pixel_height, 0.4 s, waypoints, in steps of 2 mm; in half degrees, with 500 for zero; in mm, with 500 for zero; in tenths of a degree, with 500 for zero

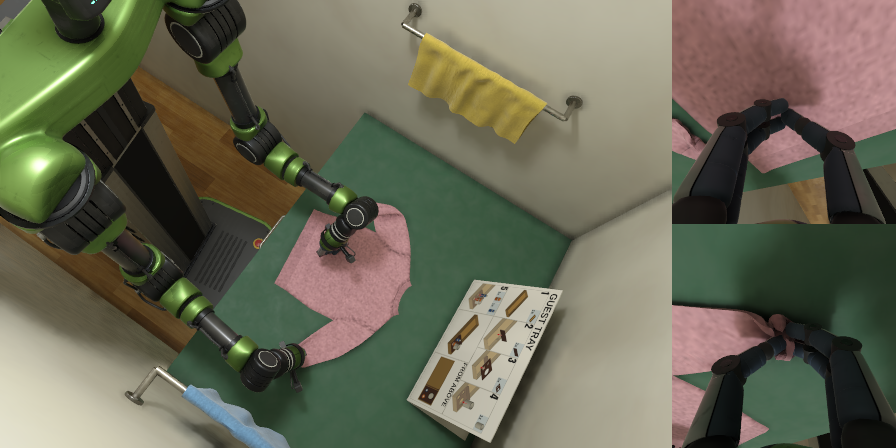R -15 1355 67, 0 100 0, -90 0 -44, 0, tips 0 -4 141, 12 10 144, -12 9 145. L 103 1332 389, 0 100 0, -85 0 -53, 0, tips 0 5 143, 12 -4 146, -12 -4 146. Base. Camera 2170, 8 94 33, 100 -9 0

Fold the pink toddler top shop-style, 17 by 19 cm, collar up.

R288359409500500500500t500514492i500490496m500485493 L331247420500497500500t500508500i500492500m500491500
